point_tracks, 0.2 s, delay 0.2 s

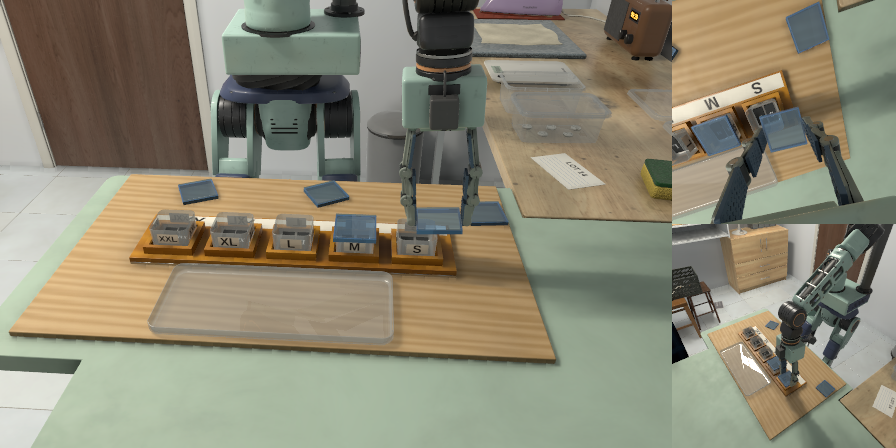R 137 -21 726, 7 86 50, 99 0 -14, 58. Base. Camera 492, 0 -83 -56
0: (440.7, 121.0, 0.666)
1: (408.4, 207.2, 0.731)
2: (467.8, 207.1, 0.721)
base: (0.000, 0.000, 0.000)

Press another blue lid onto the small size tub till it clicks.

0: (416.0, 122.0, 0.687)
1: (391.1, 206.2, 0.751)
2: (440.4, 205.1, 0.744)
